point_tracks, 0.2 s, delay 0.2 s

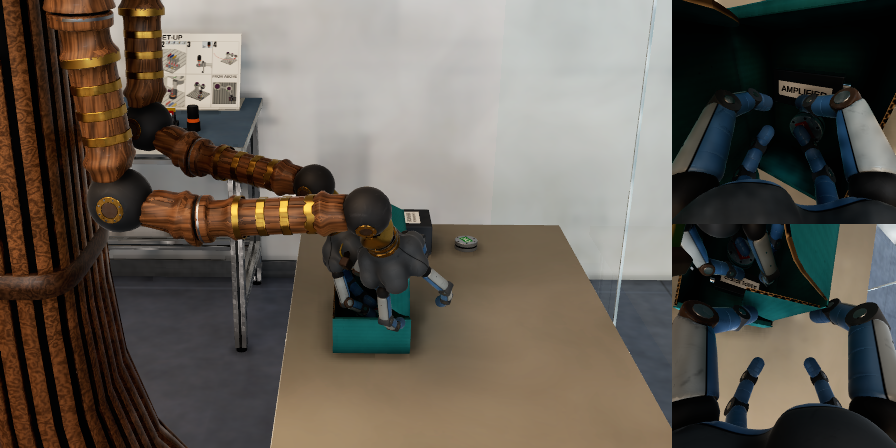R 138 128 1718, 31 52 79, 87 17 -46, 100, tips 0 -60 179, 59 0 179, 0 60 179, -59 0 179. L 93 158 1894, 48 83 28, -65 55 -53, 50, tips 0 35 179, 34 0 179, 0 -35 179, -35 0 179. Base. Camera 1702, 0 -93 -37
0: (392.0, 260.0, 1.623)
1: (380.1, 285.1, 1.745)
2: (438.7, 298.5, 1.690)
3: (0.000, -0.060, 0.179)
4: (0.059, 0.000, 0.179)
5: (0.000, 0.060, 0.179)
6: (-0.059, 0.000, 0.179)
10: (352.4, 251.9, 1.861)
11: (369.4, 310.3, 1.875)
12: (390.7, 290.0, 1.912)
13: (0.000, 0.035, 0.179)
14: (0.034, 0.000, 0.179)
15: (0.000, -0.035, 0.179)
16: (-0.035, 0.000, 0.179)
base: (0.000, 0.000, 0.000)

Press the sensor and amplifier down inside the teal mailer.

0: (402.9, 267.7, 1.590)
1: (389.3, 292.6, 1.713)
2: (450.7, 306.2, 1.658)
3: (0.000, -0.062, 0.179)
4: (0.060, 0.000, 0.179)
10: (351.6, 249.5, 1.861)
11: (368.0, 308.5, 1.874)
12: (390.3, 287.4, 1.913)
13: (0.000, 0.038, 0.180)
14: (0.035, 0.000, 0.179)
16: (-0.048, 0.005, 0.183)
